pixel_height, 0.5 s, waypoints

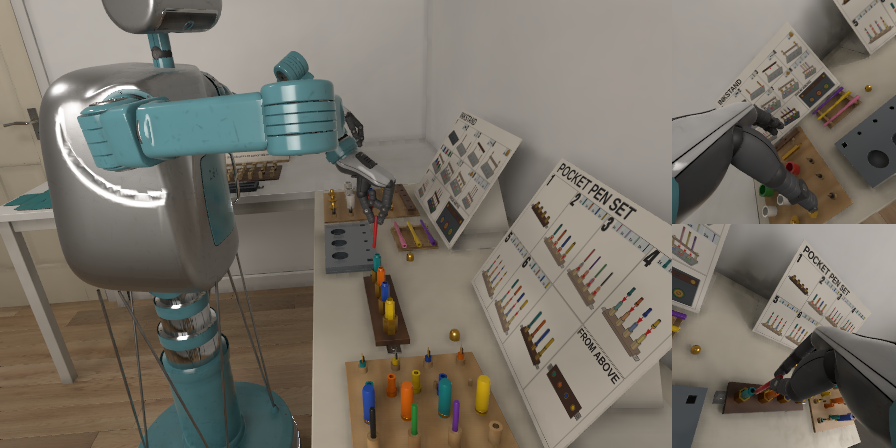R 59 339 797, 0 100 0, 88 0 -47, 0, tips 15 37 124, 16 54 126, 6 45 64. L -13 267 1148, 0 100 0, -100 0 -3, 96, tips 15 12 123, 21 -106 124, 4 -106 125. Base. Camera 492, -3 40 92, 100 7 0

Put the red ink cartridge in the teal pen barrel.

R378218149500500500500t503512496i502487496m500501499 L336143225 B500500500
